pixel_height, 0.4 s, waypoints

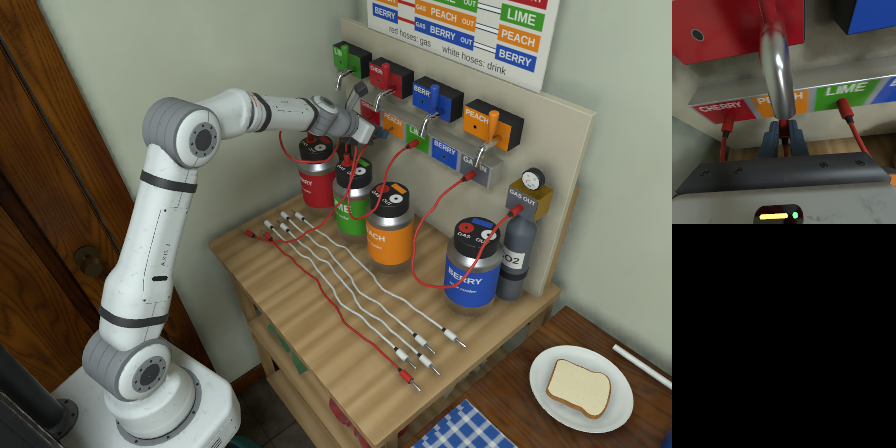R 53 670 1069, 63 57 53, 60 8 -80, 14. Base. Camera 966, -6 67 74, 100 9 0

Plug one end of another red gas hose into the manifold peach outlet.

R387127296500500500486 B500500500
